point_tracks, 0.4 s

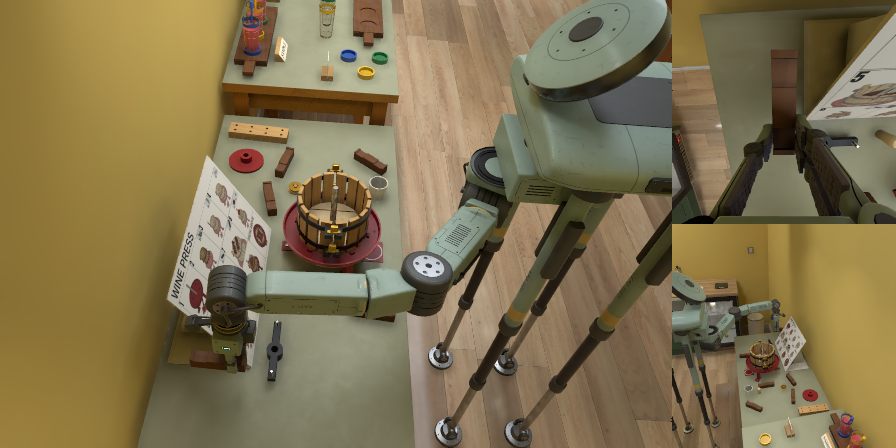R -211 278 1146, -9 66 75, 8 -74 66, 25. Base. Camera 1180, 6 -66 -74
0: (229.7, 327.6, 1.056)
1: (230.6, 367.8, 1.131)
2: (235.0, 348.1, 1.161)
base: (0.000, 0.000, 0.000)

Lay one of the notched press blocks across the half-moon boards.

0: (226.9, 293.3, 0.984)
1: (229.3, 334.1, 1.065)
2: (231.5, 324.5, 1.079)
